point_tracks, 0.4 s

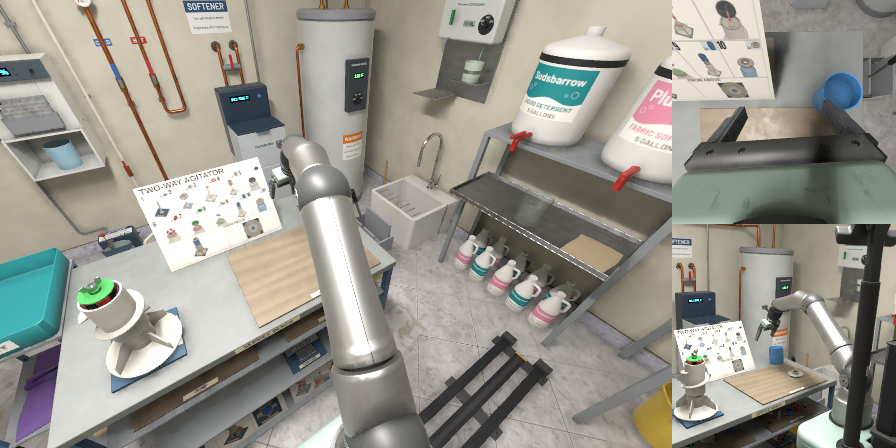R -177 -127 969, -26 43 87, 80 -41 44, 110. Base. Camera 736, 0 -76 -65
0: (289.8, 168.1, 0.865)
1: (269.9, 194.6, 0.940)
2: (301.5, 181.9, 0.997)
base: (0.000, 0.000, 0.000)

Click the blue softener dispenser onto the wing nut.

0: (306.8, 170.0, 0.941)
1: (288.3, 189.3, 1.035)
2: (319.8, 181.4, 1.070)
